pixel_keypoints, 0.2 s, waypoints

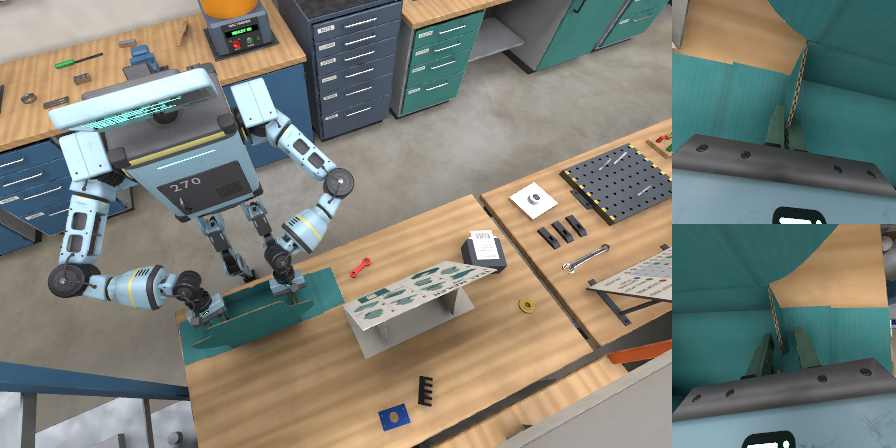R -378 354 1085, 34 81 49, -85 49 -22, 30. L -142 280 1146, 21 83 51, -94 32 -14, 2. Base. Camera 1151, -4 -49 -87

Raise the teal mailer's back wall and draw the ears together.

R363614477389646479375658478 L450579505458618505461616503 B500500500
